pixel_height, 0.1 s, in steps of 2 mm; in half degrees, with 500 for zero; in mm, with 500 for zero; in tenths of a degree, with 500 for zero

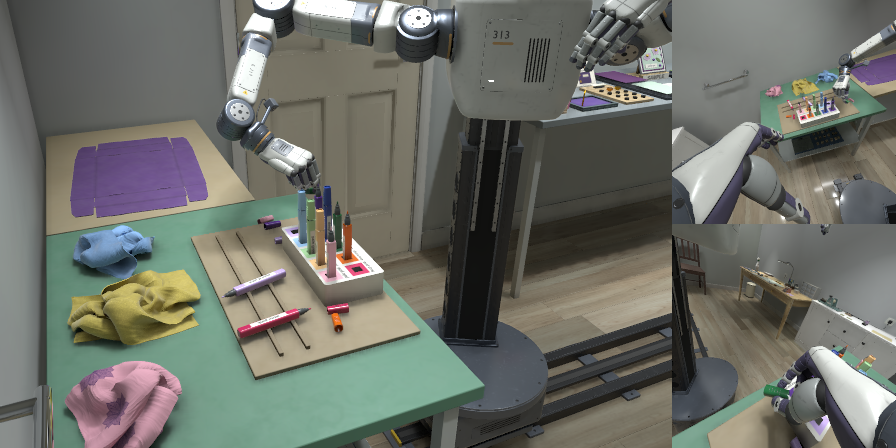R -58 535 1244, 33 93 18, 83 -19 -53, 4, tips 15 32 124, 16 58 126, 6 44 69, -10 41 60, -22 40 55. L 459 203 1066, -14 94 32, 85 -6 53, 96, tips 15 12 123, 21 -106 124, 4 -106 125, -13 -107 122, -28 -104 102. Base. Camera 1456, 0 45 89, 100 0 0

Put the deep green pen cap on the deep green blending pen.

R312179475483491503496t500505499i500495498m500500500r500500500l500500501 L600051627 B500500500
